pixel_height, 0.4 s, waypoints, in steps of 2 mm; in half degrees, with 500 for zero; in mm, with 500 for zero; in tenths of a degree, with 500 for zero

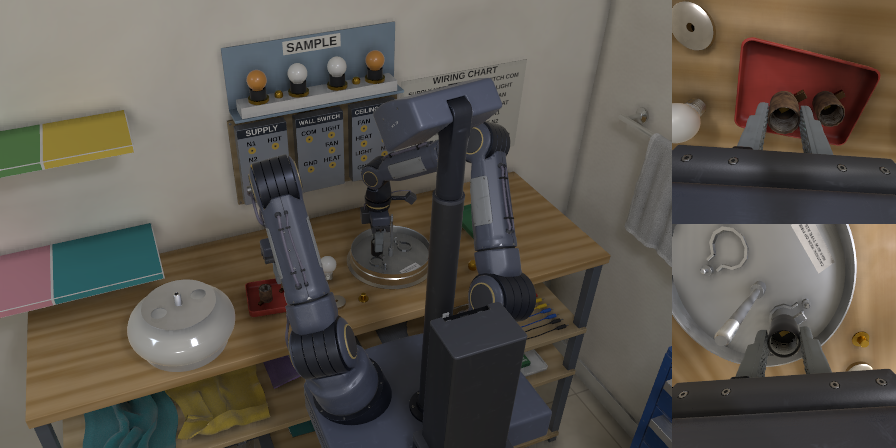R 82 1094 1431, 0 100 0, 12 0 -99, 33. L -160 1111 1318, 0 100 0, -94 0 -34, 33. Base. Camera 2042, -2 58 81, 100 3 0

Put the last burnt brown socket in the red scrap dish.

R376250460500503500494 L286284450500500500494 B500500500
